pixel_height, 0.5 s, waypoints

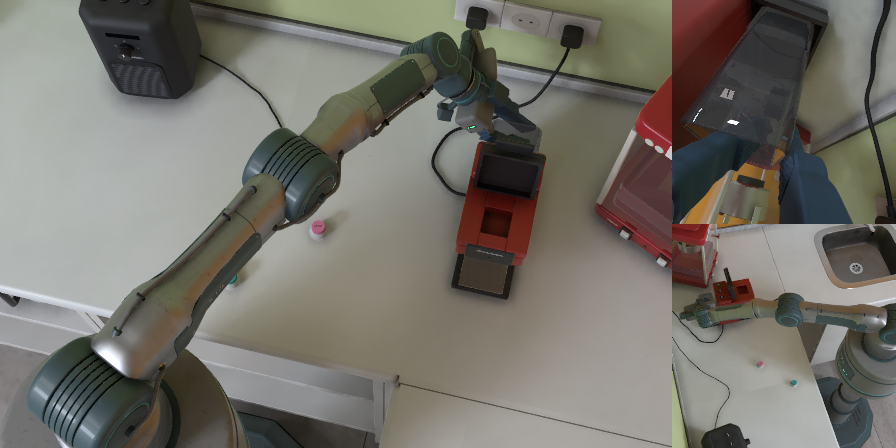R 259 1788 832, 68 71 -18, 24 2 97, 22. Camera 1931, -4 94 35, 100 4 0

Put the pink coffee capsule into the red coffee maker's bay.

R519117177500500500500
